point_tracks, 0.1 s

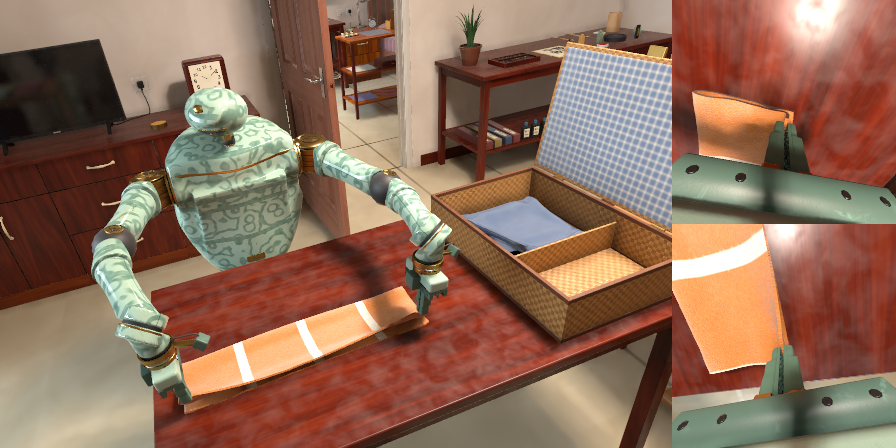R -312 353 969, 19 81 56, 40 46 -79, 3. L 208 201 1126, 1 85 52, 37 48 -79, 3. Base. Camera 1596, -10 -85 -51
0: (160.7, 356.5, 0.901)
1: (183.1, 390.0, 0.978)
2: (184.6, 398.2, 0.960)
10: (426.0, 266.5, 1.064)
11: (424.0, 309.8, 1.117)
12: (419.1, 303.8, 1.136)
base: (0.000, 0.000, 0.000)

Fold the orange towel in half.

0: (162.9, 362.6, 0.901)
1: (185.1, 395.8, 0.977)
2: (186.5, 403.6, 0.960)
10: (427.2, 271.9, 1.064)
11: (425.6, 314.8, 1.117)
12: (420.3, 308.4, 1.137)
